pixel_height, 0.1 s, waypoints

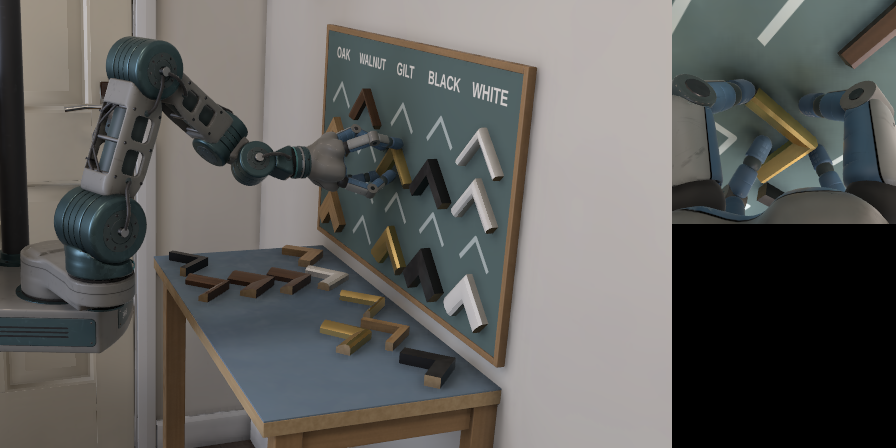R 112 357 1755, 93 0 36, 25 -71 -66, 87, tips 0 -52 157, 33 0 154, 0 54 158, -33 0 154. Base. Camera 641, 1 27 96, 100 -5 0

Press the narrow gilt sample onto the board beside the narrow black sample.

R373165274500500500522t500489500i522500503m500510499r477500503 B500500500
